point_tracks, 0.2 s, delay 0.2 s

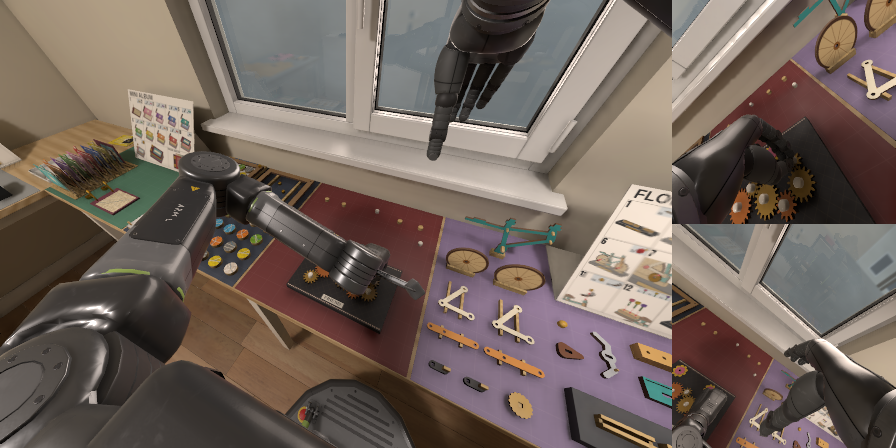R 141 -129 303, 3 67 74, 40 -69 61, 96, tips 15 -12 123, 21 106 124, 4 106 125, -13 107 122, -28 104 102. L 100 138 577, 3 67 74, -46 67 -59, 0, tips 15 -40 124, 23 -52 125, 6 -55 125, -10 -41 63, -21 -39 57. Camera 574, -3 -67 -74
0: (478.2, 4.3, 0.215)
1: (433.6, 148.6, 0.268)
2: (443.7, 111.5, 0.339)
3: (0.015, -0.012, 0.123)
4: (0.021, 0.106, 0.124)
5: (0.004, 0.106, 0.125)
6: (-0.013, 0.107, 0.122)
7: (-0.028, 0.104, 0.102)
10: (379.1, 249.2, 0.488)
11: (372.3, 279.6, 0.571)
12: (375.1, 273.3, 0.583)
13: (0.015, -0.040, 0.124)
14: (0.023, -0.052, 0.125)
15: (0.006, -0.055, 0.125)
16: (-0.010, -0.041, 0.063)
17: (-0.021, -0.039, 0.057)

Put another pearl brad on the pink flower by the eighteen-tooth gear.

0: (478.3, 4.4, 0.215)
1: (433.7, 148.6, 0.268)
2: (443.7, 111.6, 0.339)
10: (379.2, 248.0, 0.485)
11: (371.2, 281.5, 0.563)
12: (376.3, 269.9, 0.585)
13: (0.015, -0.030, 0.124)
14: (0.024, -0.065, 0.126)
15: (0.006, -0.065, 0.125)
16: (-0.010, -0.040, 0.066)
17: (-0.021, -0.039, 0.060)
